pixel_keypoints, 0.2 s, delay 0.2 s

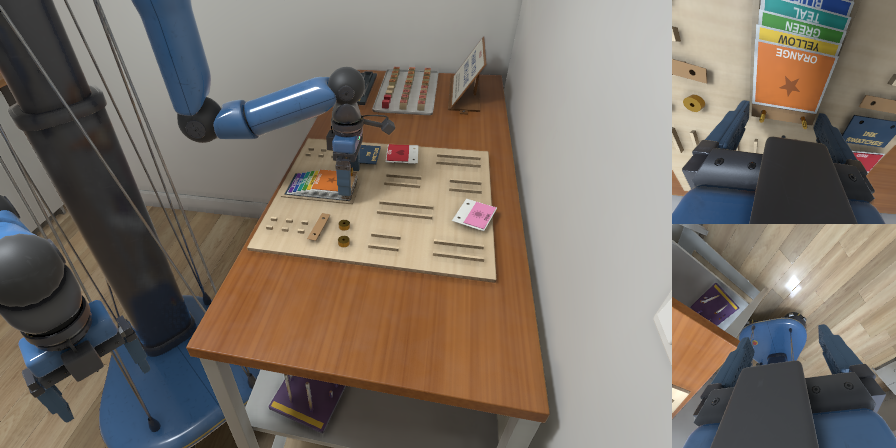R -317 219 599, 5 77 64, -75 45 -48, 94. L 31 -109 1034, 5 76 64, 23 -64 74, 94. Base. Camera 626, -5 -77 -64

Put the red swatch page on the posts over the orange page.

R230657500 L512344487 B500500500
